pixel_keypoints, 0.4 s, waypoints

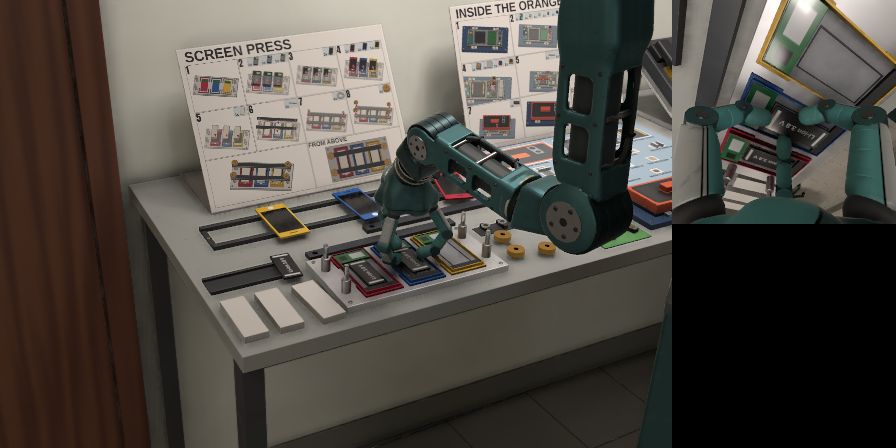R 110 53 1448, -1 89 46, 44 42 -79, 35, tips 0 -24 135, 24 14 136, -22 13 137. Base. Camera 1596, 1 -89 -46

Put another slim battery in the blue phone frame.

R570449500557535502576561499t500496500i503502500m497502500 B500500500
